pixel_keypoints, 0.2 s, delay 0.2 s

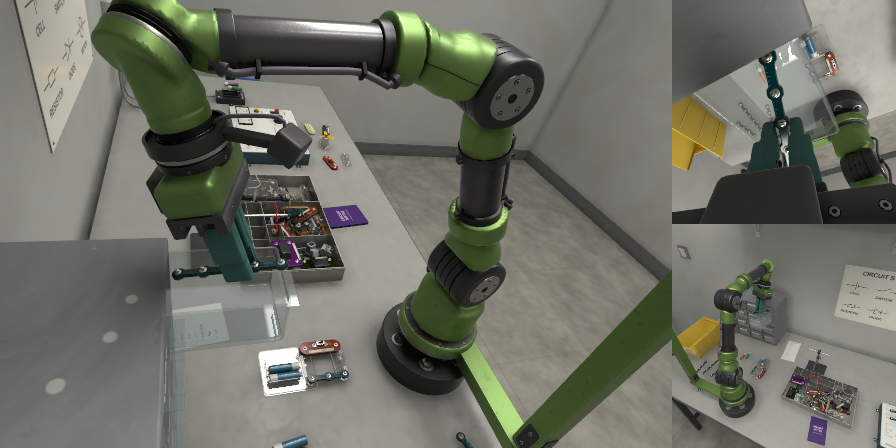R -99 39 433, 15 78 61, 3 -62 79, 13. Camera 622, 19 -77 -61

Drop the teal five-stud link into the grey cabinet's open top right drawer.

R359449537384604538390575528
